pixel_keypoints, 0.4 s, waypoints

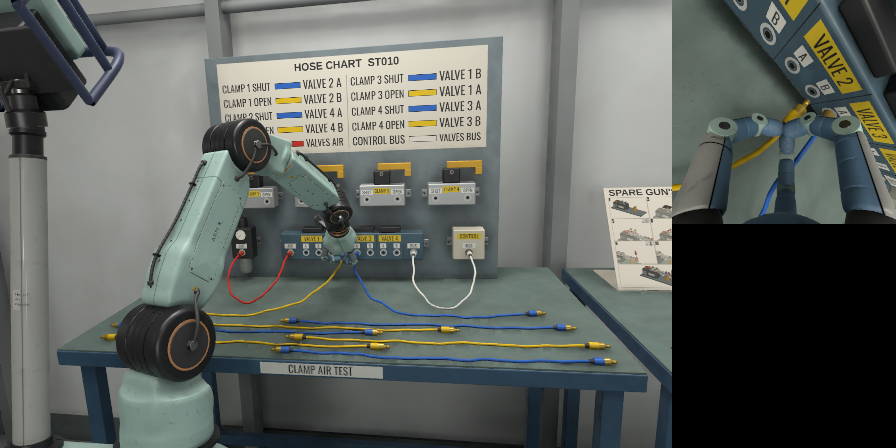R 19 105 1380, 8 60 79, 97 -23 8, 2, tips 0 -10 134, 9 3 129, -5 7 135. Base. Camera 463, -4 -98 -19

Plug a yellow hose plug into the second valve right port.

R502513510503551508507549507t500508495i496500498m512489490 B500500500
